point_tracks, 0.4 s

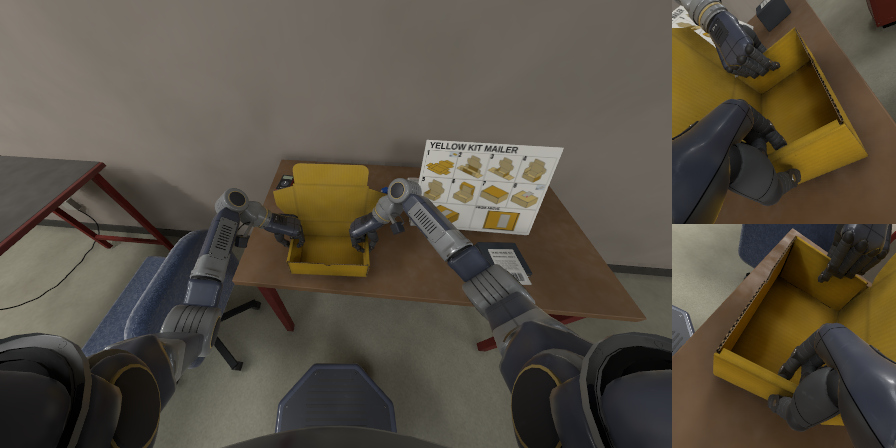R 86 84 729, 9 76 65, -99 2 11, 3, tips 14 27 123, 19 45 118, 6 46 63, -10 44 56, -22 42 50. L -130 69 732, 15 61 78, -99 14 8, 6, tips 15 -28 123, 17 -53 121, 6 -46 62, -10 -41 57, -22 -41 52. Base. Head 0 52. Camera 665, 0 -62 -78
0: (361.0, 220.7, 0.651)
1: (365.1, 248.8, 0.727)
2: (358.0, 248.8, 0.730)
3: (0.014, 0.027, 0.123)
4: (0.019, 0.045, 0.118)
5: (0.006, 0.046, 0.063)
6: (-0.010, 0.044, 0.056)
7: (-0.022, 0.042, 0.050)
10: (283.2, 221.6, 0.639)
11: (291.5, 244.8, 0.733)
12: (299.2, 243.7, 0.731)
13: (0.015, -0.028, 0.123)
14: (0.017, -0.053, 0.121)
15: (0.006, -0.046, 0.062)
16: (-0.010, -0.041, 0.057)
17: (-0.022, -0.041, 0.052)
base: (0.000, 0.000, 0.000)
head: (-0.001, 0.899)

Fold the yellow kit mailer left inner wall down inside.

0: (361.2, 221.9, 0.656)
1: (364.3, 249.9, 0.732)
2: (358.2, 249.9, 0.735)
3: (0.017, 0.060, 0.110)
4: (0.022, 0.028, 0.108)
5: (0.006, 0.045, 0.063)
7: (-0.021, 0.042, 0.050)
10: (282.4, 221.6, 0.638)
11: (291.9, 245.1, 0.731)
12: (297.8, 244.2, 0.729)
13: (0.019, -0.063, 0.108)
14: (0.022, -0.032, 0.110)
15: (0.006, -0.045, 0.064)
16: (-0.011, -0.043, 0.056)
17: (-0.022, -0.042, 0.051)
